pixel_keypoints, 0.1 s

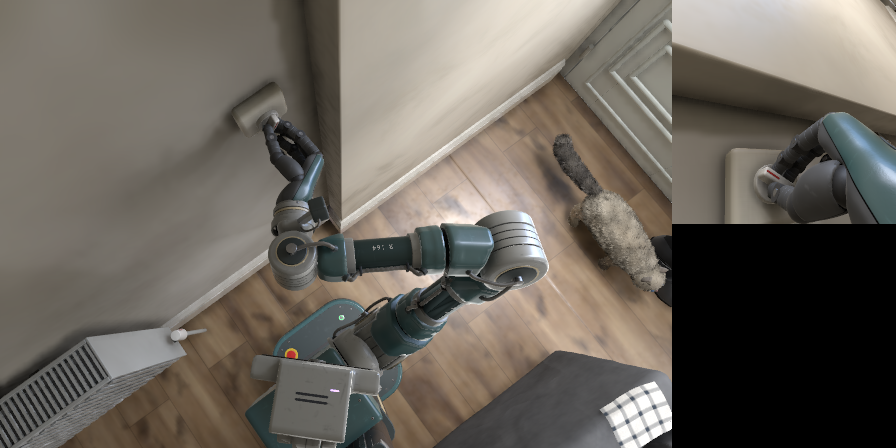R -99 -151 824, -60 -79 14, 69 -42 58, 5, tips 15 38 124, 20 58 126, 4 58 126, -12 50 122, -27 52 109. Camera 2137, -1 -15 -99

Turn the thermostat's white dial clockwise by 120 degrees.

R482446500434360500441358502t503527488i500481492m500491495r500501500l500500500
